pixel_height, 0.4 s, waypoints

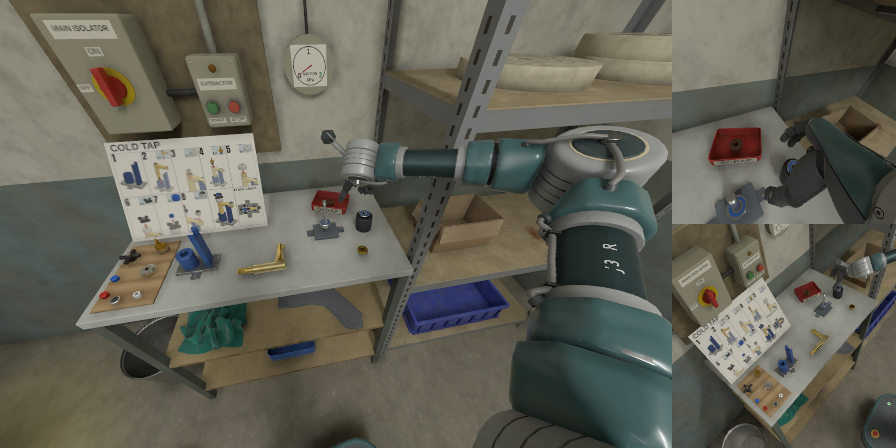R 42 373 558, -32 90 29, 64 -2 77, 70, tips 15 4 124, 24 89 125, 6 89 125, -10 40 66, -21 39 59. Camera 525, 0 67 74, 100 0 0

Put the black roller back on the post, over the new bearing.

R365206086504510508501t500500500i500500500m500500500r500500500l499500500
